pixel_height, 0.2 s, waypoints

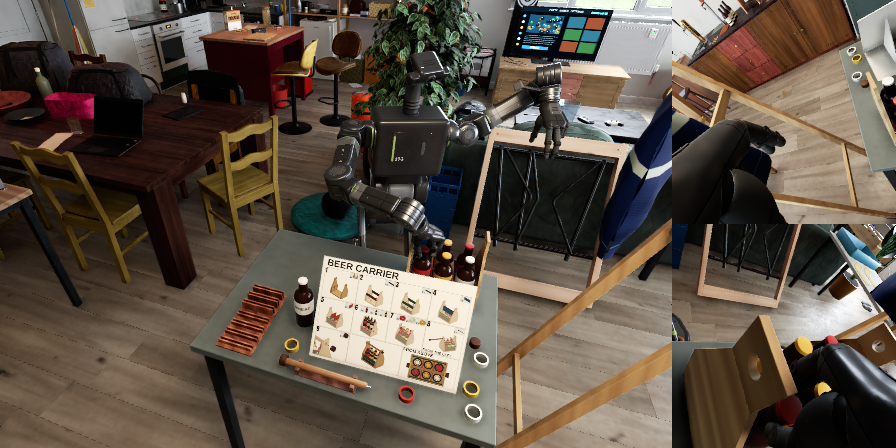R 294 809 971, 0 100 0, 87 0 50, 19, tips 15 29 124, 24 62 126, 6 63 125, -10 43 56, -22 41 51. L 669 534 1178, 0 100 0, -6 0 100, 96, tips 15 12 123, 24 -105 124, 6 -106 125, -10 -40 66, -21 -39 60. Base. Camera 993, 1 59 81, 100 -1 0

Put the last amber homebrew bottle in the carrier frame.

R423253176500500500485t502518494i498490497m500492497r500500500l501500500 L539146459500500500500t500500500i499500500m500500500r500500500l500499499 B500500500
